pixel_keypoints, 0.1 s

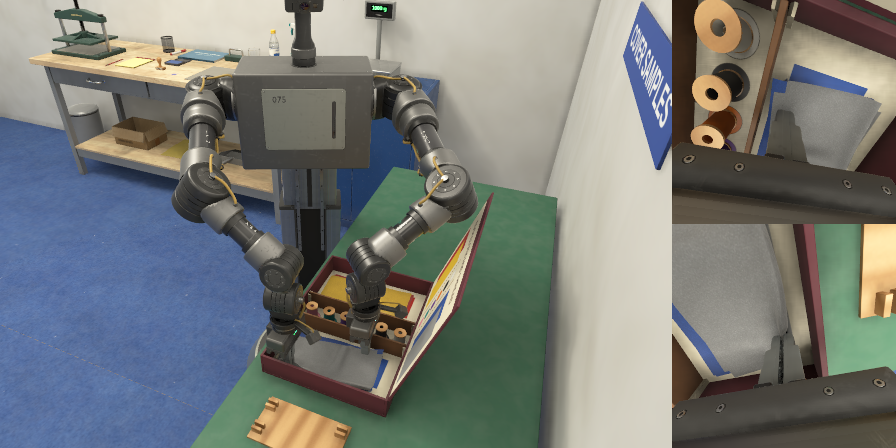R -116 334 1161, 0 83 56, -39 51 -76, 2. L 74 314 1190, 3 84 55, -32 53 -79, 0. Base. Camera 1752, 0 -83 -56

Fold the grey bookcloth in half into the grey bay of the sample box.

R449650501455695503449708498 L528635503 B500500500
